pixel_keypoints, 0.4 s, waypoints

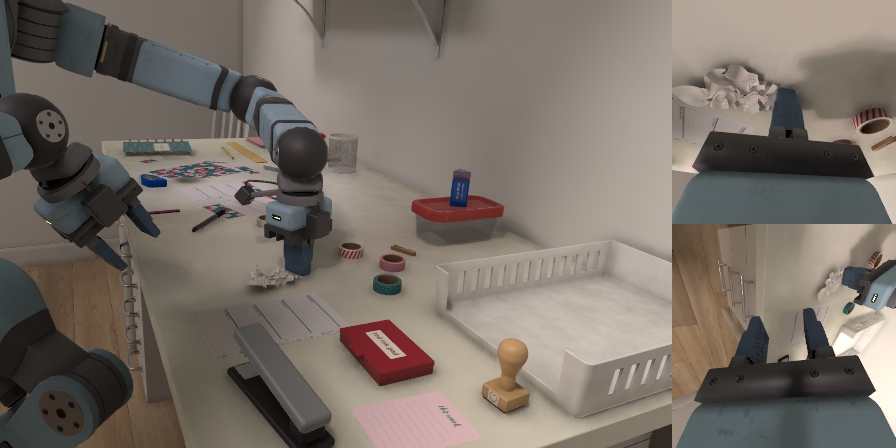R -254 22 669, 36 67 65, 58 -71 41, 45. L -59 63 838, -5 95 31, 63 -21 75, 0. Camera 341, 6 -95 -32

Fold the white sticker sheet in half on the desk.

R190449506248577506288518493 L434453478439564480426570477
